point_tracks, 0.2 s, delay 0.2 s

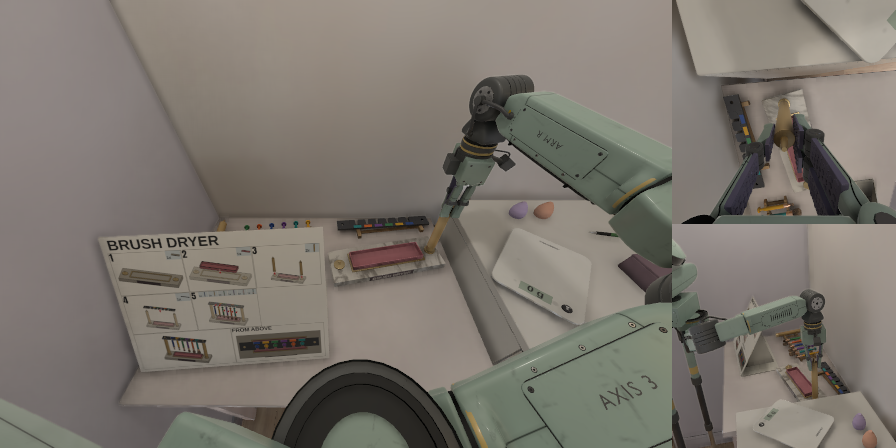R 284 -43 562, 0 71 71, -9 70 -70, 22. Base. Camera 564, 0 -71 -71
0: (468.4, 162.7, 0.477)
1: (446.2, 200.4, 0.577)
2: (450.7, 211.3, 0.547)
base: (0.000, 0.000, 0.000)

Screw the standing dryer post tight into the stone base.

0: (468.3, 162.7, 0.477)
1: (453.7, 201.3, 0.574)
2: (442.7, 210.2, 0.550)
